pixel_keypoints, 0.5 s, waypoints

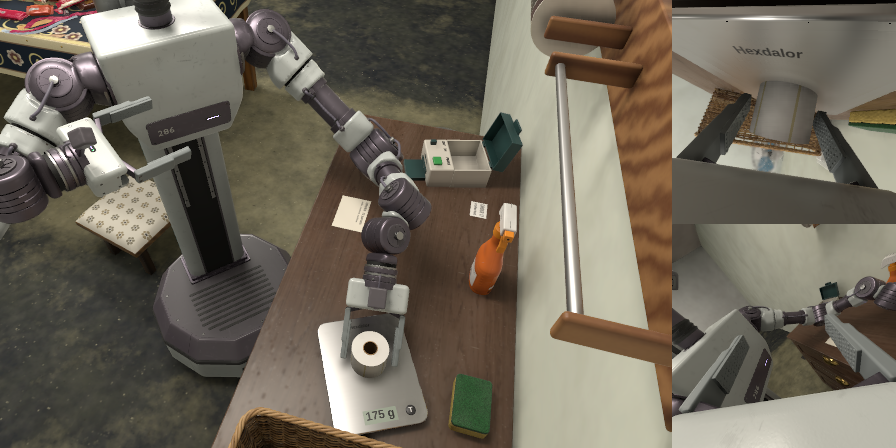R -279 -152 759, 73 -46 50, 62 75 -22, 104. L 61 245 870, -14 99 -9, 99 13 -9, 83. Camera 864, 2 -65 -76

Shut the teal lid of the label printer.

R254402500 L542589490560692489507680489
